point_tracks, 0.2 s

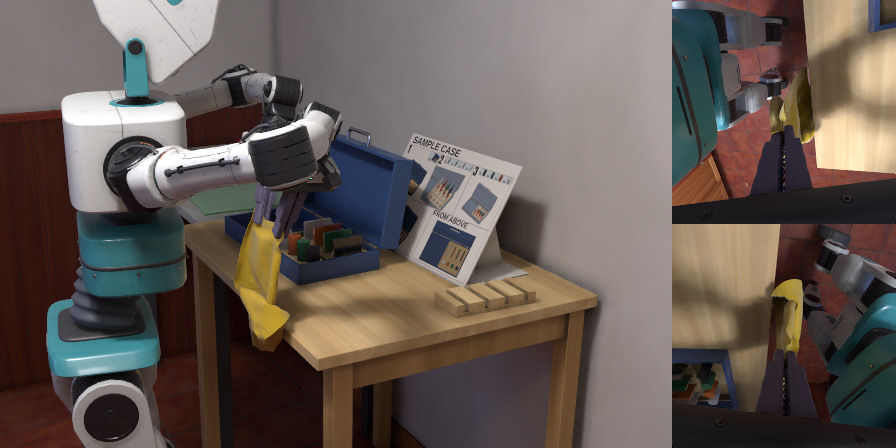R -106 13 1696, -31 74 60, -88 2 -47, 3. L -151 -11 1781, -18 98 4, 86 14 50, 3. Base. Camera 744, 0 -95 -31
0: (297.6, 182.0, 1.624)
1: (285.4, 229.4, 1.701)
2: (274.5, 229.6, 1.690)
10: (271.0, 159.0, 1.776)
11: (265.5, 218.2, 1.787)
12: (255.4, 216.6, 1.775)
base: (0.000, 0.000, 0.000)

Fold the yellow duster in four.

0: (323.0, 188.2, 1.648)
1: (310.8, 233.3, 1.729)
2: (299.7, 233.9, 1.718)
10: (293.3, 163.9, 1.803)
11: (289.2, 222.2, 1.816)
12: (279.4, 221.1, 1.804)
